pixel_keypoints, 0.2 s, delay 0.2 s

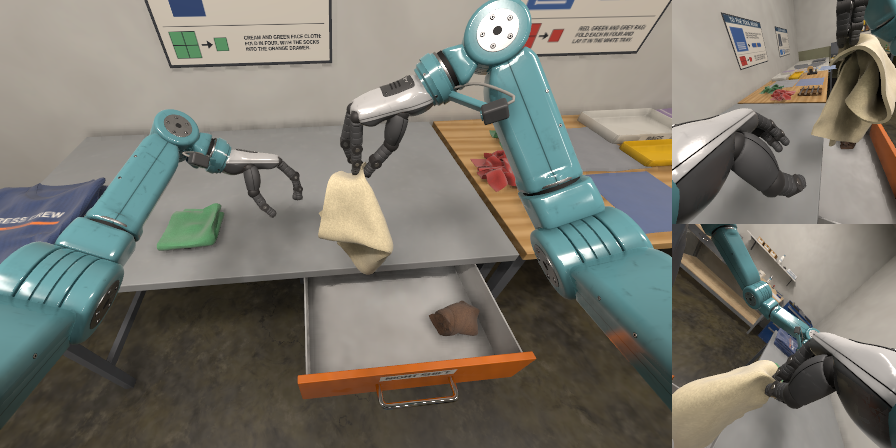R 35 -91 441, -26 68 68, -97 -15 -21, 0, tips 21 33 125, 22 50 126, 5 44 124. L -106 -44 586, 43 82 38, -72 56 -40, 49, tips 15 -15 124, 21 -79 125, 4 -79 126. Base. Head -6 46. Camera 1406, 0 -70 -72

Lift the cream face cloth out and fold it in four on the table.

R548297478525418481512415481t499541479i495472484m500491494 L435391533451484498479457516t500500500i500500500m500500500 B500500500 E500500
